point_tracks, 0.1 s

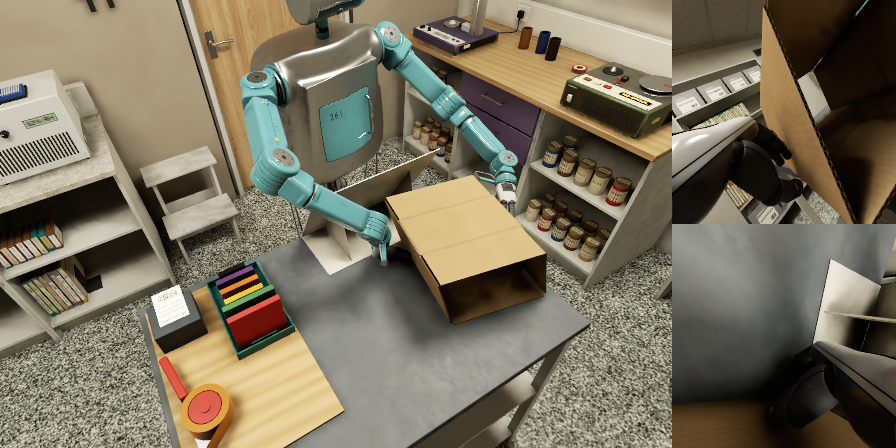R 195 94 1230, 83 28 48, -54 18 82, 30, tips 15 25 124, 22 70 125, 4 70 126. L 510 8 1290, -9 99 14, 6 -13 99, 31, tips 15 -24 124, 21 -70 125, 4 -70 125. Base. Camera 972, -7 -72 -69
0: (368.8, 244.7, 1.172)
1: (406.8, 254.0, 1.209)
2: (395.4, 256.1, 1.251)
3: (0.015, 0.025, 0.124)
4: (0.022, 0.070, 0.125)
5: (0.004, 0.070, 0.126)
10: (505.4, 186.7, 1.273)
11: (497.2, 224.3, 1.316)
12: (502.7, 226.6, 1.265)
13: (0.015, -0.024, 0.124)
14: (0.021, -0.070, 0.125)
15: (0.004, -0.070, 0.125)
base: (0.000, 0.000, 0.000)

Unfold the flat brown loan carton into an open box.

0: (370.4, 244.1, 1.173)
1: (408.6, 253.4, 1.209)
2: (396.8, 255.5, 1.252)
3: (0.015, 0.023, 0.124)
5: (0.004, 0.071, 0.125)
10: (503.3, 187.3, 1.273)
11: (495.0, 224.9, 1.315)
12: (500.3, 227.2, 1.264)
13: (0.015, -0.023, 0.124)
15: (0.004, -0.071, 0.125)
